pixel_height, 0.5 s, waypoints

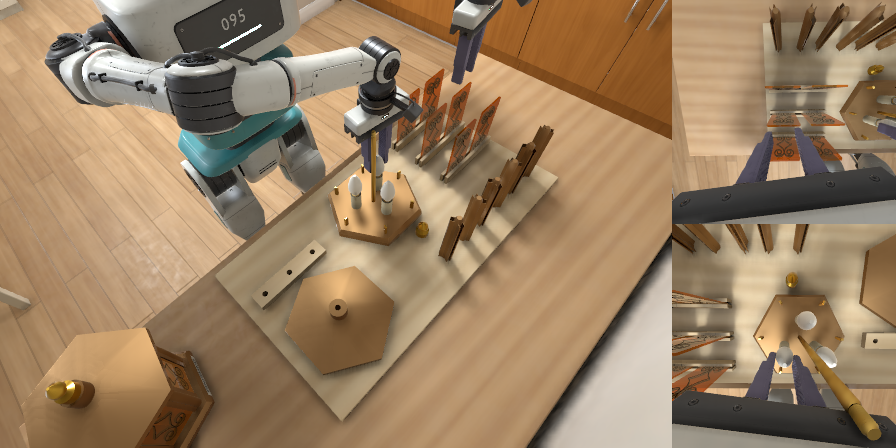R 36 658 560, 0 100 0, -81 0 -59, 31. L 243 569 736, 0 100 0, -62 0 -79, 40. Base. Camera 781, -7 85 52, 100 8 0

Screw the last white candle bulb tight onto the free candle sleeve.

R377160123500586500497 L462070212 B500500500
